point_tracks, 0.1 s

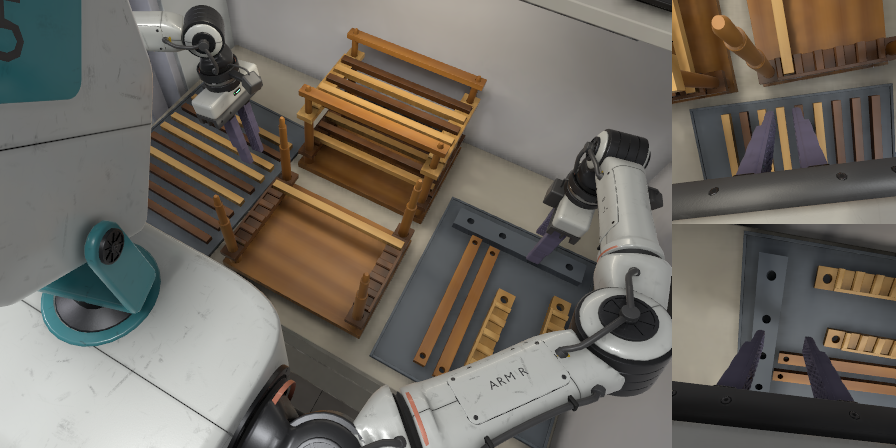R 381 36 866, -4 51 86, -49 74 -46, 53. L -169 -146 928, 14 59 79, -51 73 -46, 24. Base. Camera 846, 4 -51 -86
0: (569.5, 207.8, 0.762)
1: (544.8, 227.9, 0.882)
2: (533.6, 257.7, 0.849)
10: (231.3, 102.0, 0.833)
11: (243.7, 157.3, 0.918)
12: (256.8, 142.9, 0.938)
base: (0.000, 0.000, 0.000)

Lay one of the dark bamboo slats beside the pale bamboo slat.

0: (569.6, 207.8, 0.763)
1: (544.8, 228.0, 0.882)
2: (533.6, 257.7, 0.849)
10: (230.4, 91.7, 0.876)
11: (242.3, 145.6, 0.961)
12: (254.9, 132.1, 0.981)
